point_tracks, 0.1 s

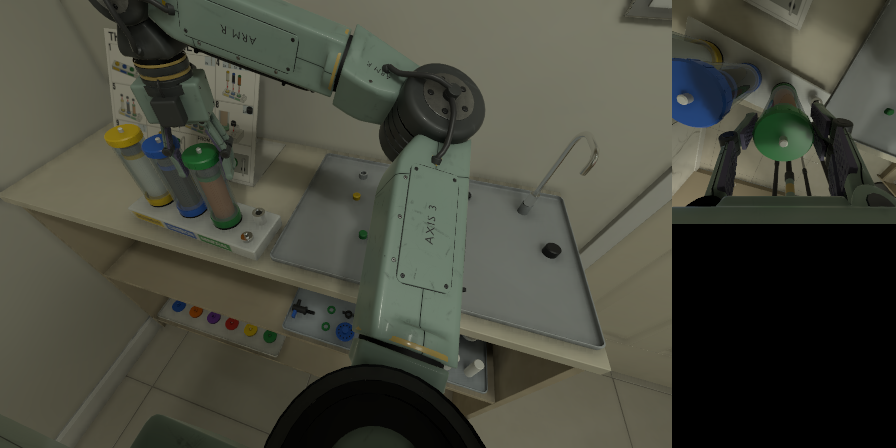R -224 -100 495, 0 66 75, 100 -7 6, 66. Base. Head 18 49. Camera 1328, 0 -66 -75
0: (175.6, 95.7, 0.404)
1: (178.7, 166.2, 0.492)
2: (230.0, 163.5, 0.497)
base: (0.000, 0.000, 0.000)
head: (0.313, 0.855)

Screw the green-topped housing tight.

0: (175.5, 95.9, 0.405)
1: (178.3, 173.2, 0.480)
2: (229.2, 157.4, 0.509)
head: (0.312, 0.854)
